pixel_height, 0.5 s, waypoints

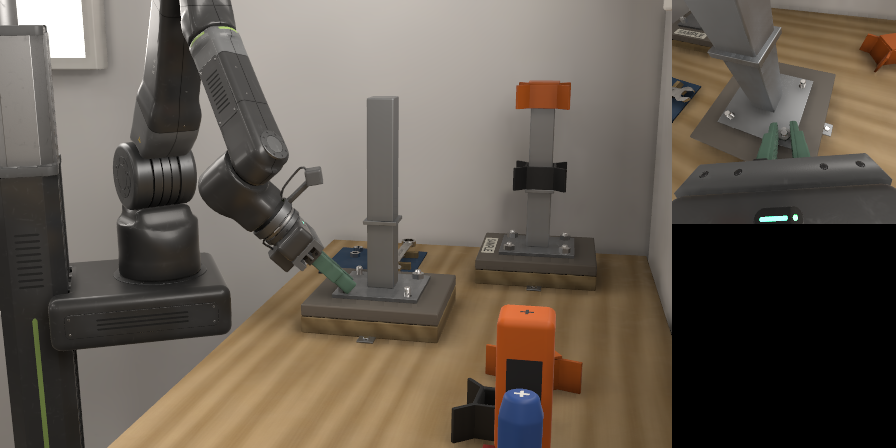R 8 372 1232, 71 69 11, 15 0 -99, 16. Camera 438, 0 23 97, 100 1 0

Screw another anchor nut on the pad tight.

R344280066500526500484
